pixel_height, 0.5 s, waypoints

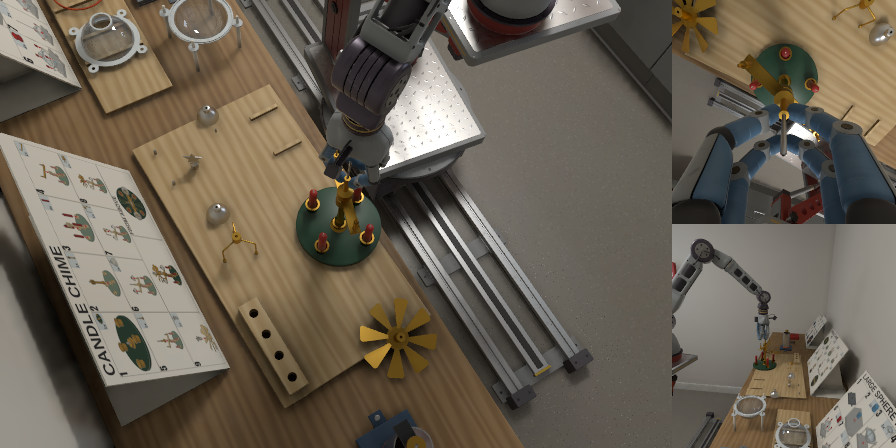R 94 936 495, 1 100 0, -88 1 48, 4, tips 18 -10 146, 18 10 146, -18 5 146, -18 -5 145. Base. Camera 1143, 7 92 39, 100 -7 0

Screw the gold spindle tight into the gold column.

R358179208500627500496t501516492i500478489m500479488r500519489 B500500500
